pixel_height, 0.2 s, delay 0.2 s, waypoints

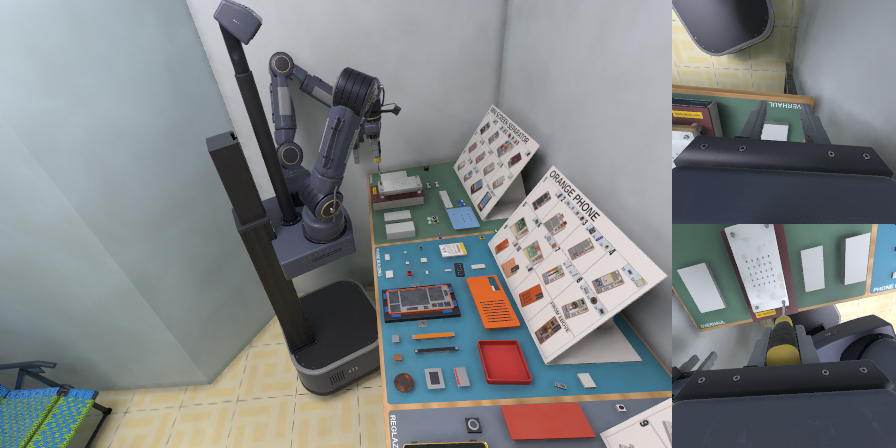R 55 517 1154, 0 100 0, -17 0 -99, 29. L -26 644 1398, 0 100 0, 4 0 100, 44. Base. Camera 766, -11 57 81, 98 19 0

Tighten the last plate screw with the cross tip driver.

R376154235500501500471 L356157122 B500501500
